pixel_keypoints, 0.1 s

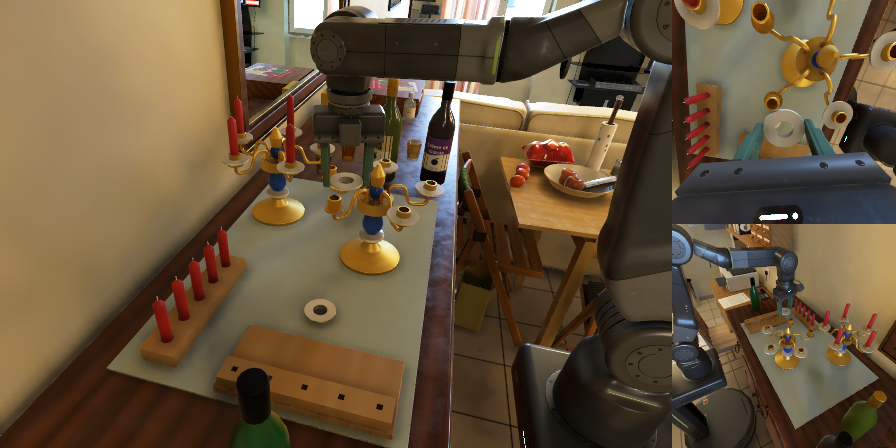R 17 -78 719, -2 83 56, 100 -2 6, 57. Base. Camera 563, 4 -84 -54

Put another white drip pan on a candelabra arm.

R501325526479426525519425524 B500500500
